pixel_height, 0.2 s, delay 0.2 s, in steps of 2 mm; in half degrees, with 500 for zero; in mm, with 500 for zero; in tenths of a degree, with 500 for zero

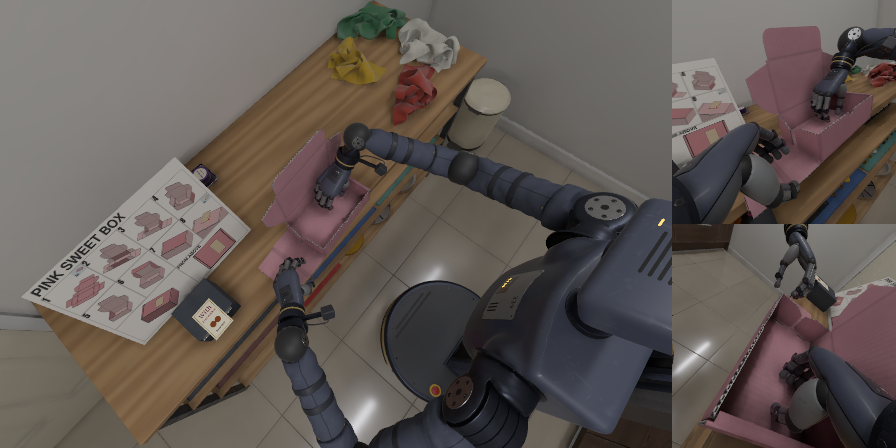R -34 872 416, -1 100 1, -68 0 -73, 36, tips 14 22 123, 20 75 125, 4 72 124, -12 75 122, -27 77 110. L -115 837 182, 26 84 48, 51 31 -80, 40, tips 15 -19 124, 21 -75 126, 4 -75 125, -12 -75 122, -27 -77 109. Base. Camera 1749, -4 93 36, 100 4 0

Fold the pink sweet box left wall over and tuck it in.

R336200431500500498497t502502500i500497500m500501500r500500500l500500500 L319286446501508532501t500500500m500501500r500500500l500500500 B500500500
